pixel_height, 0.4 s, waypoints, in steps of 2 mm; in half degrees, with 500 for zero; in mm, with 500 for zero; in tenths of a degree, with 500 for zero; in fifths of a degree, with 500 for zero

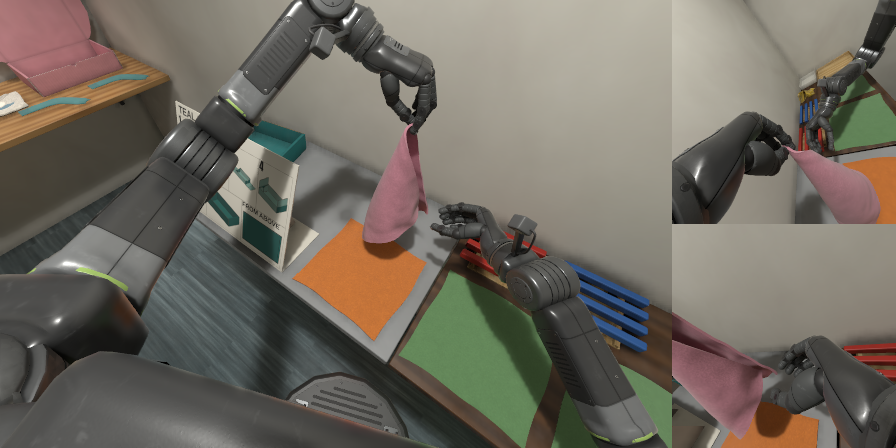R 231 471 373, -72 47 50, 57 0 82, 31, tips 15 24 124, 21 70 125, 4 70 125, -13 71 122, -27 72 110. L 129 273 431, 25 96 -8, -92 26 28, 0, tips 15 -54 119, 26 -55 125, 4 -51 123, -12 -50 122, -27 -52 109. Base. Head 14 52. Camera 1443, 0 79 61, 100 0 0

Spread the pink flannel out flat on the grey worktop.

R440219486500499500499t500500500m500500500r500500500l500500500 L409123585t504483490i494517492m501505498r500499500l500499500 B500500500
